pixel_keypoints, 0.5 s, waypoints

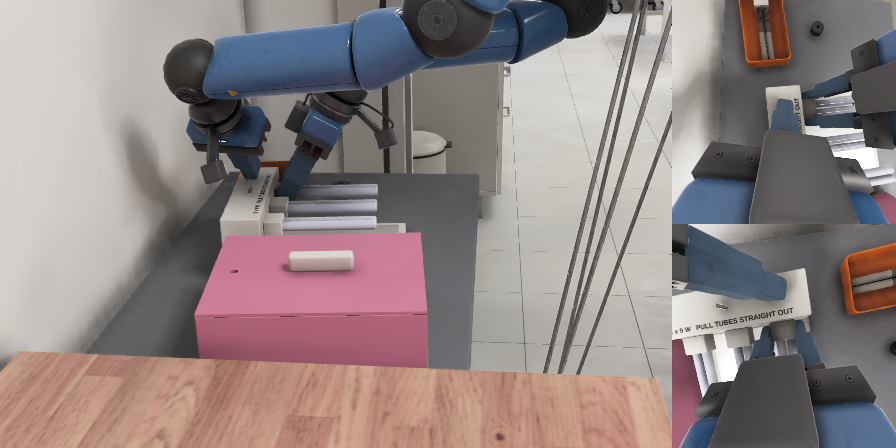R -66 -54 1338, -46 81 36, 6 -38 92, 31. L -120 -80 1326, 22 46 86, 95 9 -30, 0. Base. Camera 1372, -4 -93 -37

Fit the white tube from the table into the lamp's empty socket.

R490335501450454496455432505 L389356505425428503409427505 B500500500
